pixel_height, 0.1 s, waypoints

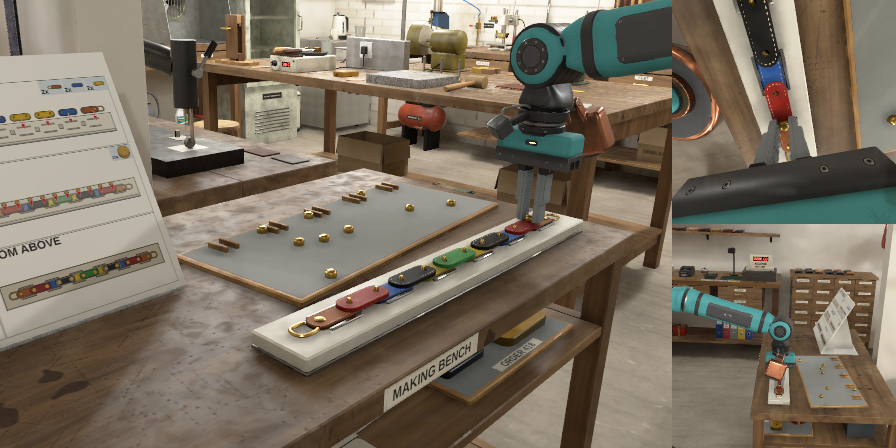R 291 288 931, 0 100 0, -73 0 68, 14. Camera 333, 1 32 95, 100 -2 0

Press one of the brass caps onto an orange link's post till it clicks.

R529212043500501500511
